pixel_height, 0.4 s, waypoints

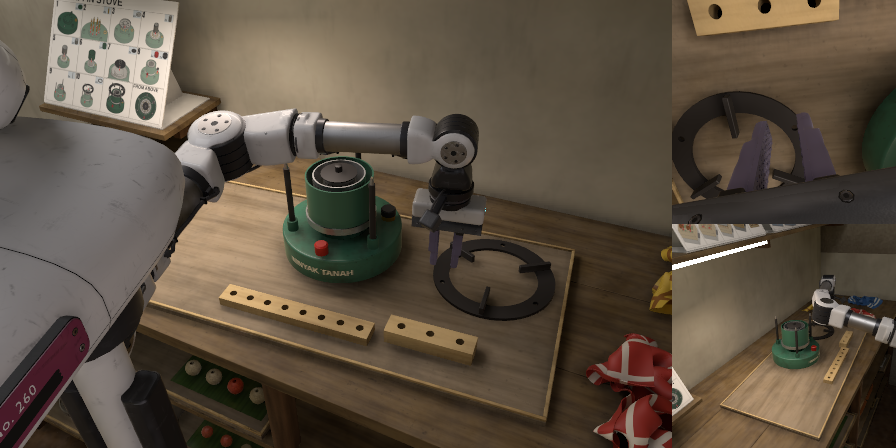R 150 657 776, -2 100 0, -96 -2 28, 24. Base. Camera 779, -3 60 80, 100 5 0

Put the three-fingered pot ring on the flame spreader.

R487274071500515499500 B500500500
